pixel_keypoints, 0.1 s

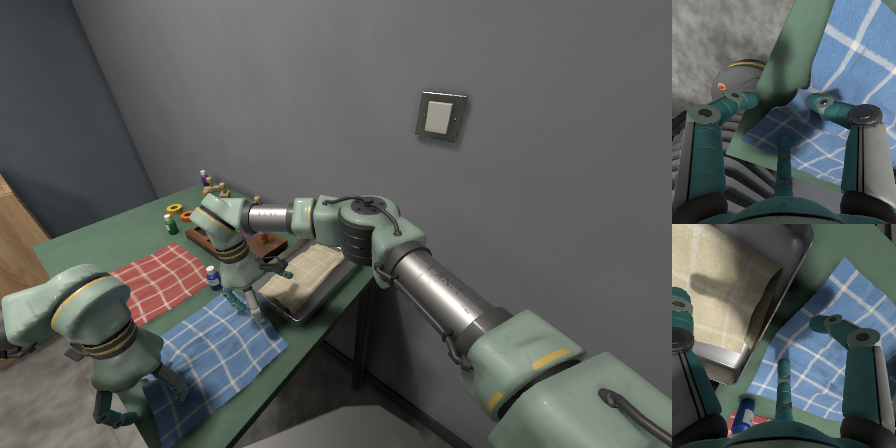R -179 189 603, 16 85 51, -60 49 -63, 108, tips 0 -103 135, 35 20 146, -36 21 147. L -321 304 465, 5 86 51, -39 -45 80, 64, tips 0 38 146, 35 -21 146, -35 -20 147. Base. Head -19 35. Camera 534, 0 -82 -57

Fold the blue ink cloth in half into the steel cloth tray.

R404561500441594497400648504t500500500i500500500m501499499 L295695502327718510321791505t500502501i500500500m500500500 B500500500
